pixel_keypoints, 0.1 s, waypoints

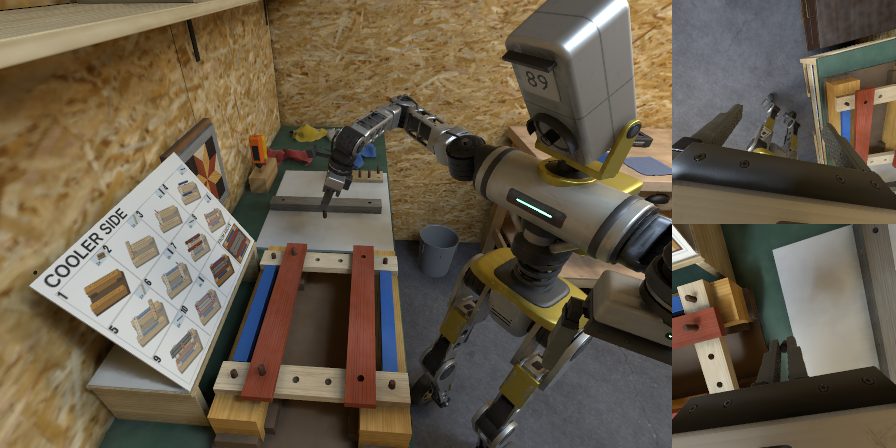R -33 -57 978, -33 73 60, 11 -60 79, 11. L 293 166 353, 2 80 60, -86 -30 42, 110. Base. Camera 737, -1 -80 -60

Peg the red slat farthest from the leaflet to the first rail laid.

R502424471488479476488474468 L844623501 B500500500
